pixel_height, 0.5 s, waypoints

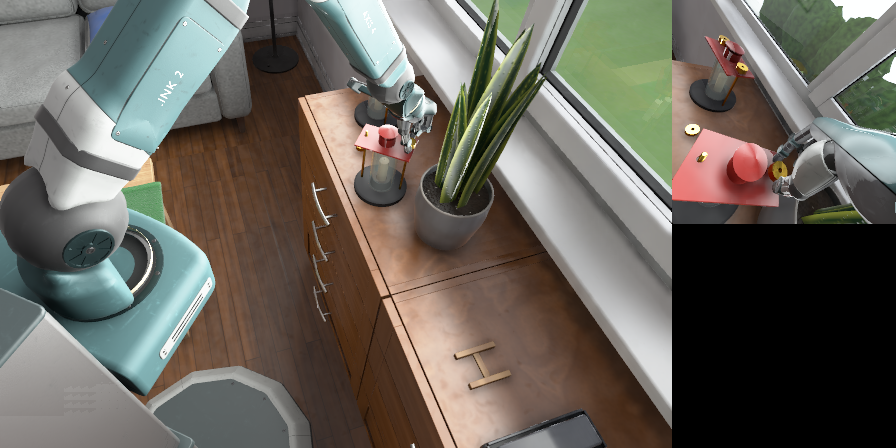R 174 645 693, 0 100 -1, 75 1 66, 7, tips 5 31 125, 23 61 126, 6 44 70. Base. Camera 810, 3 80 59, 100 -3 0

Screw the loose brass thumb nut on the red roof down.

R409140165500500500494t512497500i492504500m500500500 B500500501
